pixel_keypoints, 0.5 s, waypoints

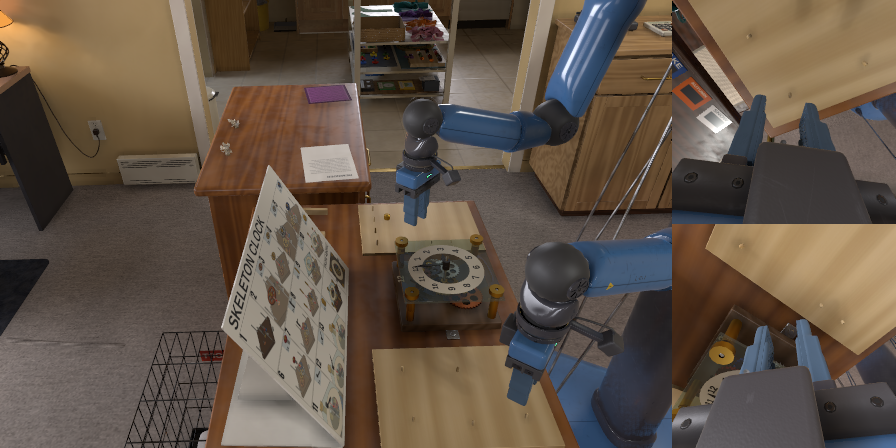R 172 -19 1131, 3 82 57, 66 -45 60, 25. L 282 241 788, 2 81 58, 58 -48 65, 35. Base. Camera 752, -2 -81 -58

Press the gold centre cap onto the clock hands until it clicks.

R555396603545467602562458595 L701654500 B500500500
